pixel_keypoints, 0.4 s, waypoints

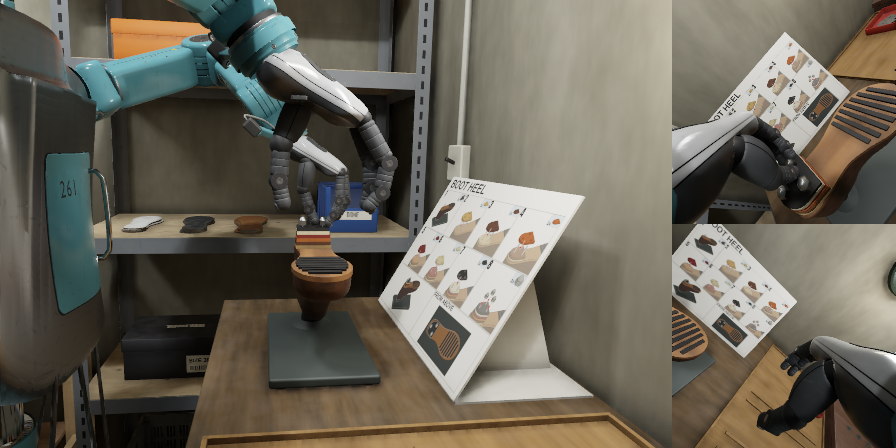R -10 -26 486, -2 99 15, 99 0 14, 69, tips 15 5 124, 21 89 126, 4 89 125. L -22 -11 828, -3 99 16, -100 -3 4, 8, tips 16 -34 124, 24 -58 125, 6 -56 125. Base. Camera 314, 2 -99 -15

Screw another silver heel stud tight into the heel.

R492272499t501500500i500500500m500499500 L487382499482489506491490492t499492498i499504498m500503499 B500500500
